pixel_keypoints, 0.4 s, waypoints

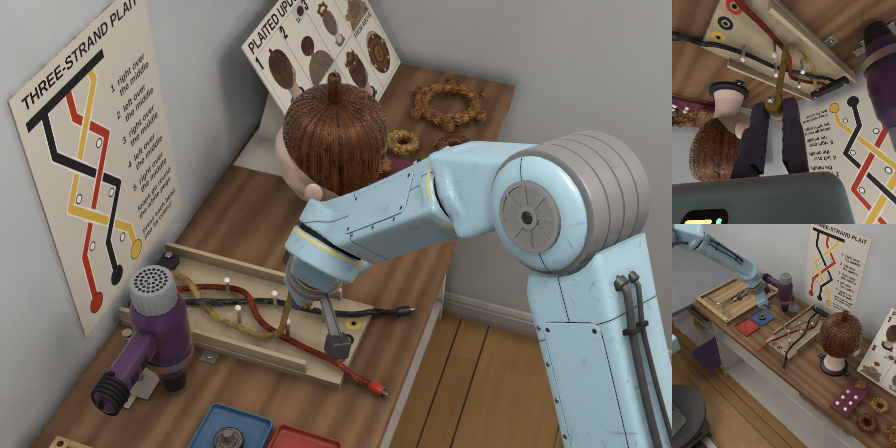R -44 96 1138, -20 40 89, -83 41 -38, 14. Camera 1056, -1 -72 -69

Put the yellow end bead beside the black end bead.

R487463534476508531464527533
